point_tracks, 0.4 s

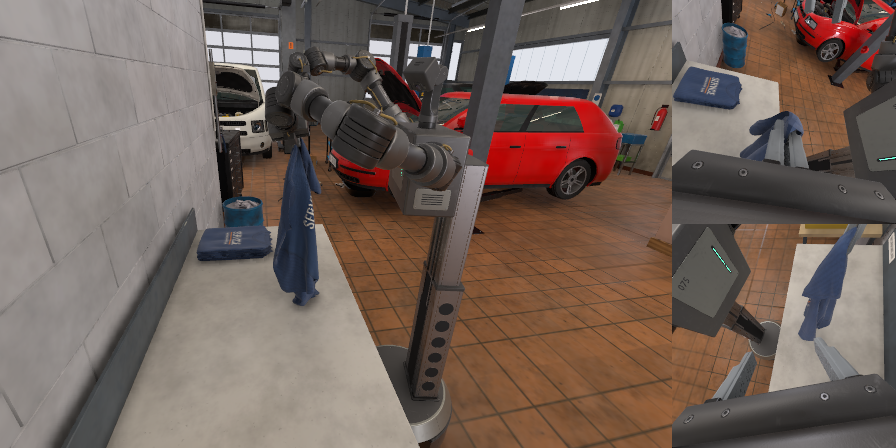R -97 -431 1219, 27 96 -12, -83 17 -52, 81. L -128 -258 995, 7 18 98, 99 -14 -5, 3. Base. Camera 805, 4 -91 -40
0: (302.1, 84.5, 1.233)
1: (321.2, 112.5, 1.245)
2: (298.5, 112.2, 1.193)
10: (286.2, 123.1, 0.877)
11: (298.3, 141.2, 0.995)
12: (291.1, 142.3, 0.996)
base: (0.000, 0.000, 0.000)

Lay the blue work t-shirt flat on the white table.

0: (303.9, 91.3, 1.269)
1: (322.4, 117.4, 1.268)
2: (299.2, 117.2, 1.222)
10: (287.3, 115.2, 0.871)
11: (298.6, 135.7, 0.987)
12: (290.9, 138.4, 0.986)
